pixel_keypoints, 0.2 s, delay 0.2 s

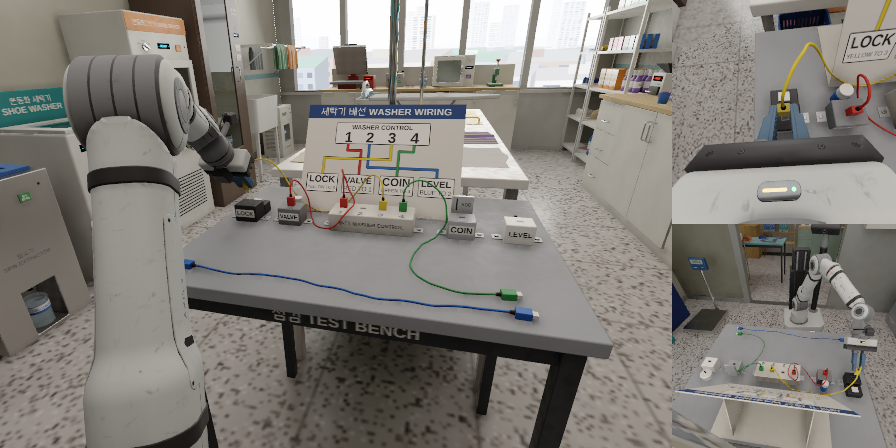R -231 -105 936, 20 38 90, 97 8 -25, 17. Camera 373, -3 -92 -40

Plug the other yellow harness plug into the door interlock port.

R387402503405440501412440505
